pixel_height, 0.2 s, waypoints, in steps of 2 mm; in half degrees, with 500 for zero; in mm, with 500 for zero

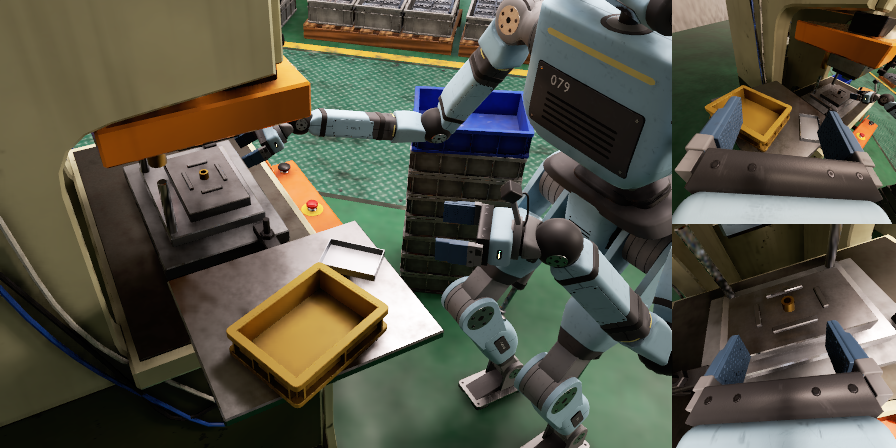R -257 990 1485, -88 38 -28, -31 0 95, 94. L 179 685 792, -96 7 26, 26 6 96, 94. Camera 1940, 0 65 76, 100 0 0

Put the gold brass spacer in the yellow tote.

R242151472500503501500 L446229627
